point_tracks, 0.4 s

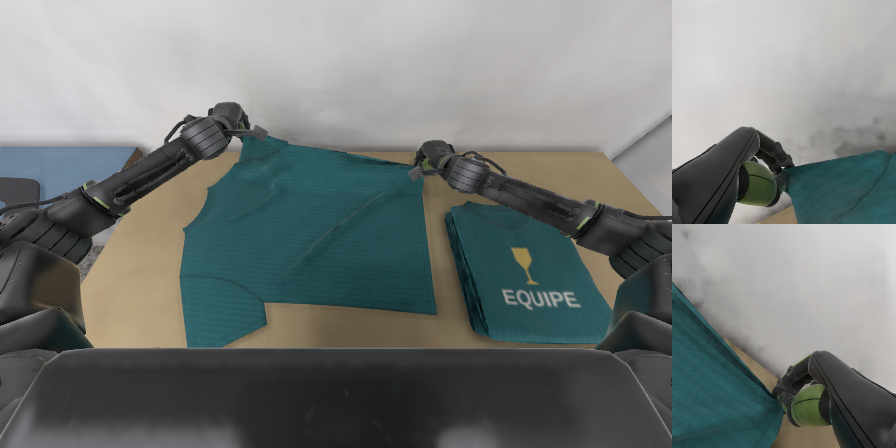R 258 -178 684, -1 14 99, -5 -99 14, 0, tips 17 55 119, 24 57 126, 5 56 126, -12 50 122, -28 52 109. L -261 -262 638, -6 5 100, 9 100 -4, 0, tips 13 -49 120, 25 -54 125, 4 -57 126, -12 -50 122, -27 -53 110. Base. Head 0 57. Camera 547, 0 -54 -84
0: (437.6, 145.8, 0.566)
1: (419.7, 167.9, 0.683)
2: (419.0, 161.7, 0.686)
3: (0.017, 0.055, 0.119)
4: (0.024, 0.057, 0.126)
5: (0.005, 0.056, 0.126)
6: (-0.012, 0.050, 0.122)
7: (-0.028, 0.052, 0.109)
10: (225.0, 107.4, 0.518)
11: (243.5, 134.5, 0.637)
12: (243.1, 127.7, 0.638)
13: (0.013, -0.049, 0.120)
14: (0.025, -0.054, 0.125)
15: (0.004, -0.057, 0.126)
16: (-0.012, -0.050, 0.122)
17: (-0.027, -0.053, 0.110)
base: (0.000, 0.000, 0.000)
head: (0.001, 1.001)

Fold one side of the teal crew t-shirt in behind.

0: (438.3, 148.4, 0.557)
1: (419.9, 170.4, 0.675)
2: (419.1, 164.0, 0.678)
3: (0.020, 0.076, 0.104)
4: (0.019, 0.035, 0.115)
5: (0.005, 0.045, 0.120)
10: (221.5, 112.3, 0.507)
11: (241.1, 139.0, 0.626)
12: (240.6, 132.0, 0.627)
13: (0.020, -0.075, 0.104)
14: (0.020, -0.036, 0.115)
15: (0.004, -0.046, 0.120)
16: (-0.012, -0.051, 0.122)
head: (-0.001, 1.001)
